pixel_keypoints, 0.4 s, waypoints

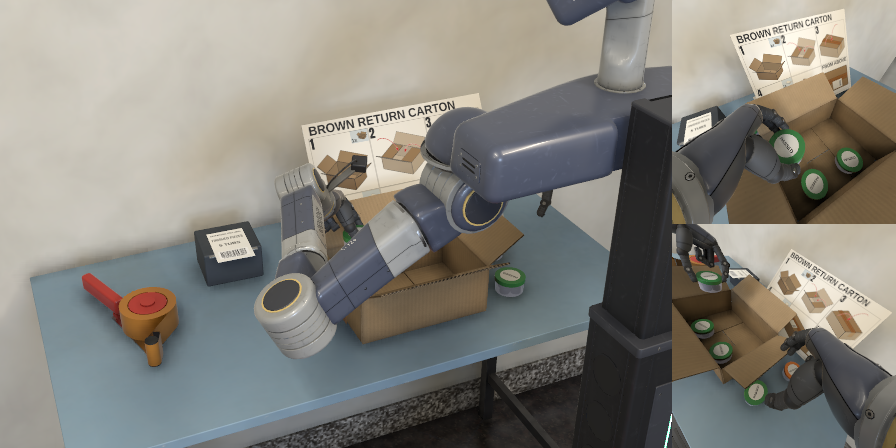R 356 -44 1760, -24 92 33, -74 -39 55, 74, tips 15 2 124, 24 91 125, 7 91 125, -10 40 66, -21 39 59. L 41 19 1702, 53 68 50, 19 48 -85, 54, tips 15 -12 125, 24 -81 125, 6 -80 125, -10 -42 56, -22 -42 51. Base. Camera 1053, -2 -86 -51

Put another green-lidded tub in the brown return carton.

R720426526719526526683492534t500500500i500501500m500500500r500500500l500500500 L533458521568536525560513517t501483498i499509499m500509498r500500500l501500500 B500500500
